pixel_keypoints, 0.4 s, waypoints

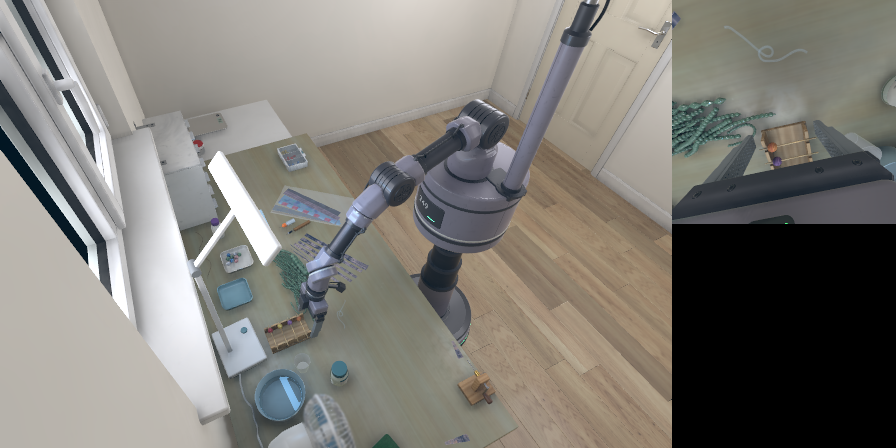R -94 323 1353, -20 73 65, 43 67 -61, 98. Camera 1261, 0 -67 -74

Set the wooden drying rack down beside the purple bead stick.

R484589470472600476487647471
